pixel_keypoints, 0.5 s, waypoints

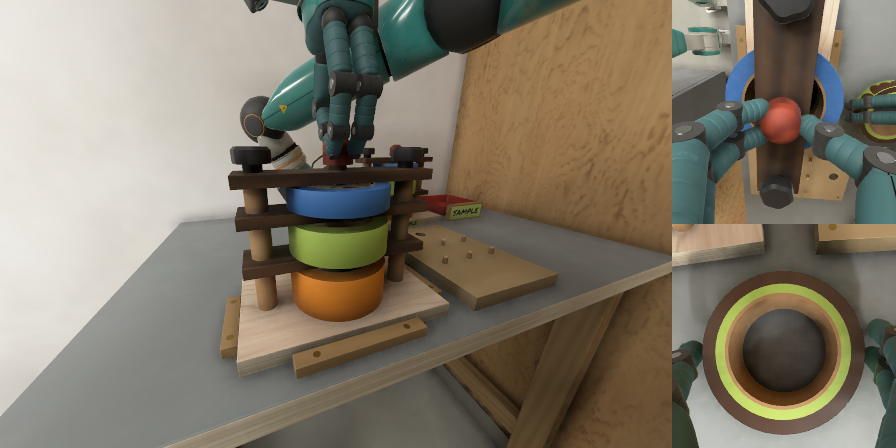R -7 11 469, 47 76 44, 35 30 -89, 124, tips 0 -71 146, 12 70 146, -12 70 146. L 1 -84 233, 3 96 28, -34 -25 91, 20, tips 0 19 144, 12 -19 146, -12 -19 146. Base. Head -25 18. Camera 1008, 0 -95 -32

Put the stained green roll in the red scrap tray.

R465433500486492495508524507t500500500i500500500m500500500 L497194524496399491504399550t500464478i500531484m500531485 B500500500
